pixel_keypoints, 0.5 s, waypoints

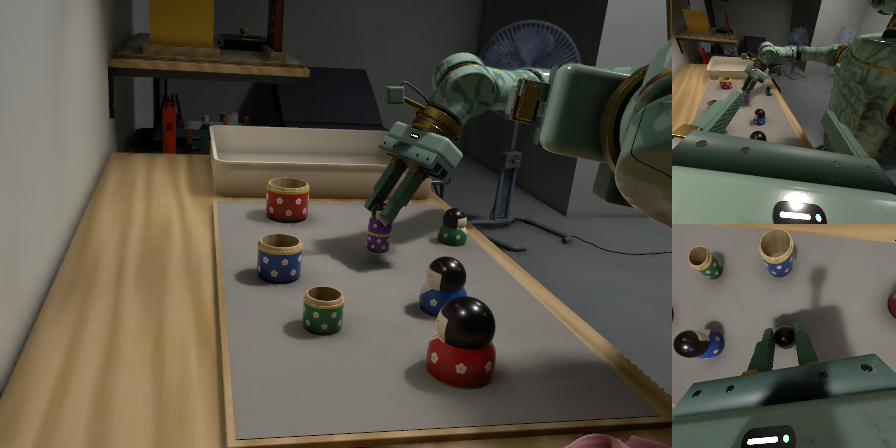R 65 -23 937, -56 83 -6, -56 -33 76, 26. L 187 -73 464, 15 -19 97, 97 21 -11, 110. Camera 367, 7 -94 -32

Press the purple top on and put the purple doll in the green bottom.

R586367461544479470535473449 L822356501
